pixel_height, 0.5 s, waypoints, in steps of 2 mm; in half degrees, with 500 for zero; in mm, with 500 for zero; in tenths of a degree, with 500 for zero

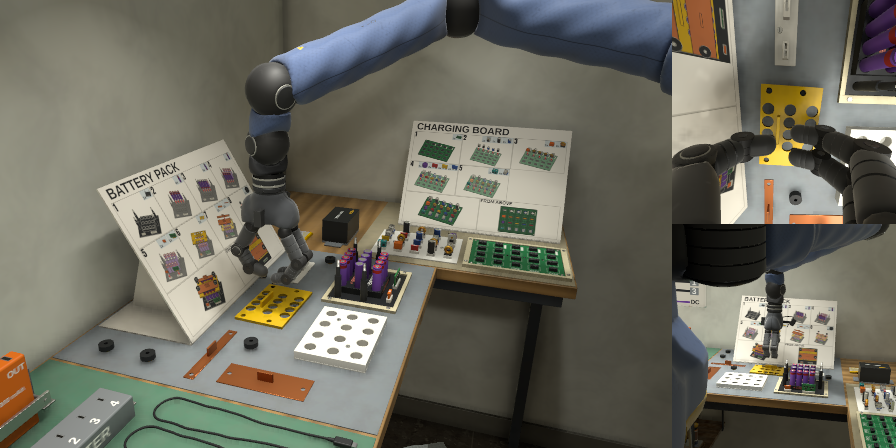R -118 460 917, 0 100 0, 94 0 -34, 15, tips 0 -21 158, 15 16 160, -15 17 160. Base. Camera 1320, 0 35 94, 100 -1 0

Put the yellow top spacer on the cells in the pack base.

R266281426501501501499t500500501i500501500m500501500 B500500500
